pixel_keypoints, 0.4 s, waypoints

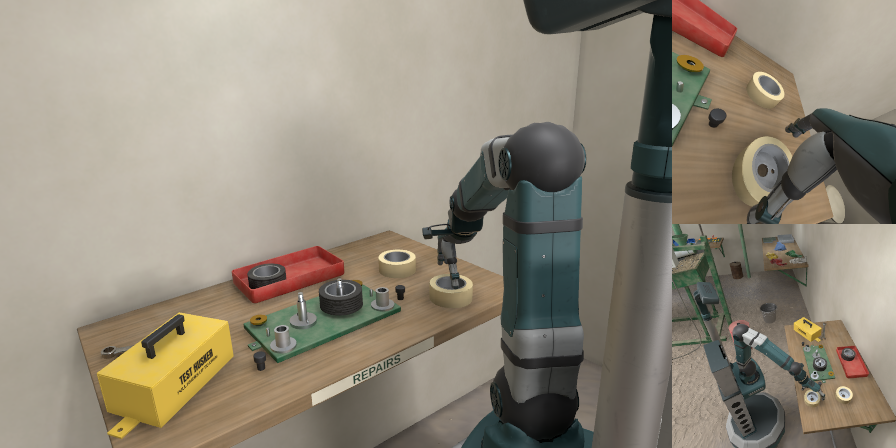R 264 113 1163, 7 94 34, -1 -34 94, 96, tips 15 -19 119, 21 110 122, 4 114 122. Base. Camera 1434, -7 -94 -34

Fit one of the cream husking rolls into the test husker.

R613499500618587500607555500t500500500i500505497m500500500
